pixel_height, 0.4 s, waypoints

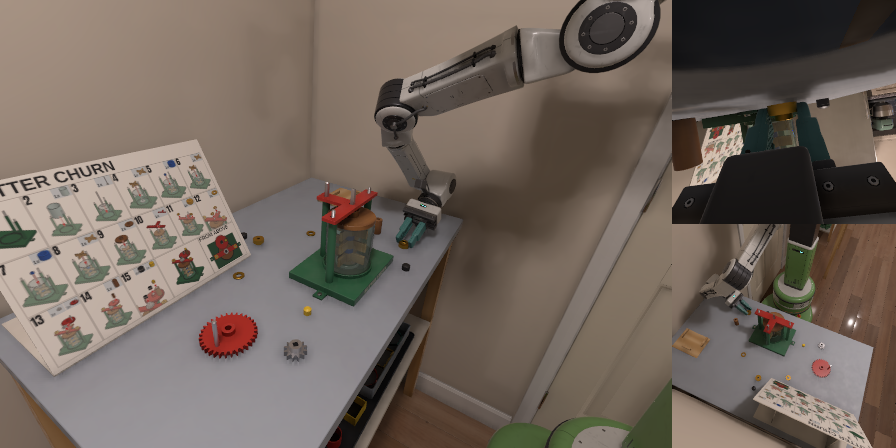R 218 453 799, -53 50 -68, 79 0 -61, 27. Base. Camera 472, 3 46 89, 100 -6 0

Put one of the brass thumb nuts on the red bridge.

R406236029508497494473 B500500500
